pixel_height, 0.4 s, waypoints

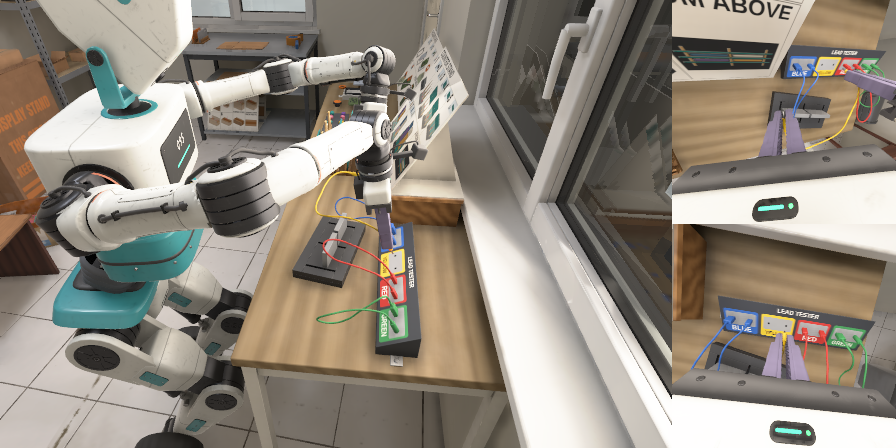R 107 540 645, 19 98 -2, -9 0 -100, 7. L 69 493 855, -11 93 -36, 5 -35 -93, 8. Base. Camera 657, 0 61 79, 100 0 0

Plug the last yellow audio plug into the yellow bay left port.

R387252087500501502493 L362170171499499501493 B500500500
